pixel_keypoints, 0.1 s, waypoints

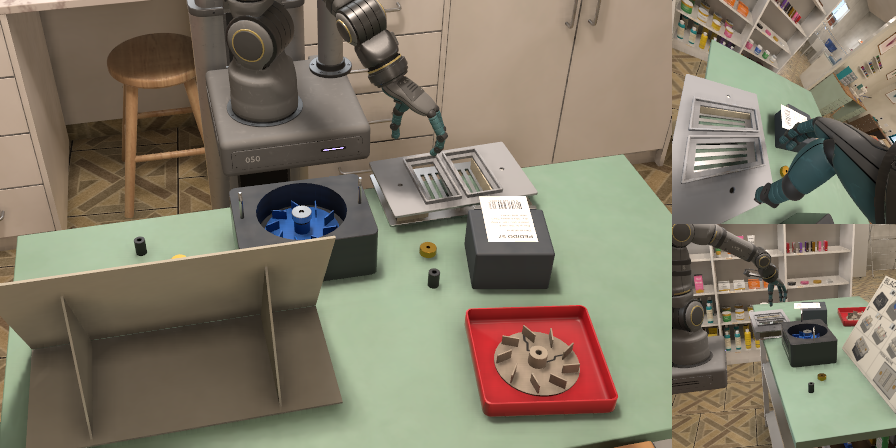R 131 -138 1468, -2 77 64, 83 37 -42, 62, tips 13 2 105, 20 76 106, 5 77 105. Base. Camera 1748, 0 -77 -64

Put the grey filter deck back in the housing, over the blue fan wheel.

R620305546593399527636391559t499500500i500500500m500500500 B500499500
